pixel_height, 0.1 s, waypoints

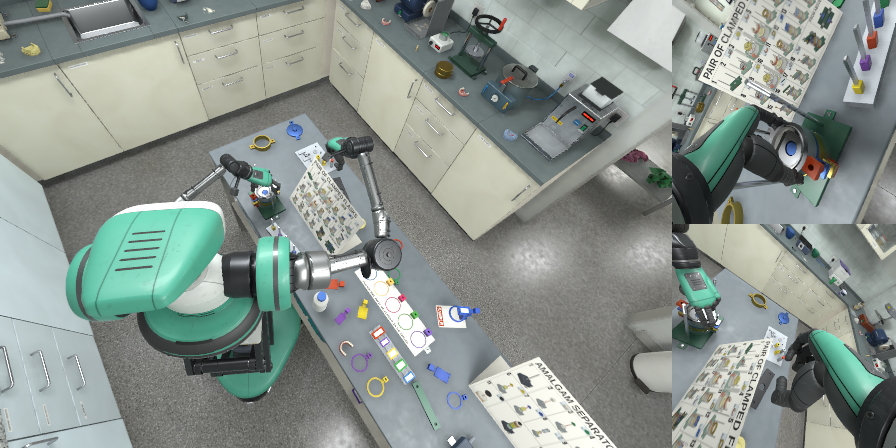R 83 893 713, 0 100 0, -46 0 89, 15, tips 17 26 106, 17 68 108, 6 44 74, -10 40 66, -22 39 60. L -186 1118 720, -1 99 15, -100 0 -3, 79, tips 15 1 125, 22 -95 127, 7 -92 126, -10 -43 56, -22 -41 51. Base. Camera 1214, 9 88 46, 99 -10 0

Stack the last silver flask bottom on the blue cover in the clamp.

R333161322500500500501t500500500i500500500m500500500r500500499l500500500 L264189097500500500487t500498500i500500500m500502500r500500500l500500500 B500500500
